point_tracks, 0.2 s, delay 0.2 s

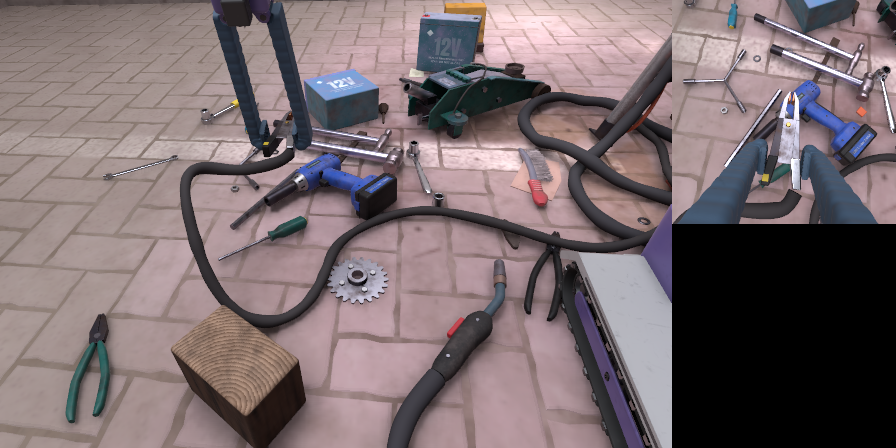R -105 -171 812, 8 51 86, 99 3 -10, 52. Camera 630, -4 -76 -65
0: (266.7, 84.1, 0.709)
1: (261.9, 133.6, 0.816)
2: (298.6, 133.7, 0.808)

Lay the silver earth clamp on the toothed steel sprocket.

0: (271.8, 91.3, 0.704)
1: (268.7, 140.4, 0.810)
2: (301.6, 141.6, 0.802)
